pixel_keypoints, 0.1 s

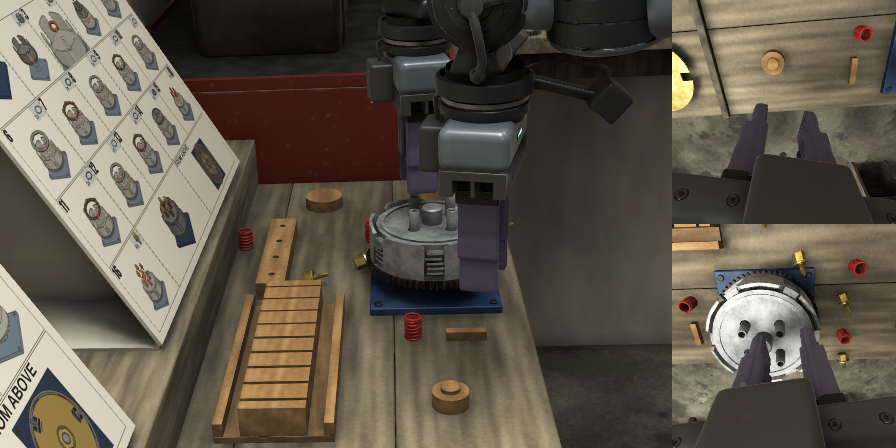R 80 -49 1007, 4 92 39, -11 -39 92, 30. L 114 31 796, 5 91 40, 30 -40 87, 30. Base. Camera 468, -5 -92 -40

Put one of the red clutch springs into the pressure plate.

R554230542561416541553392539 L646336500 B500500500
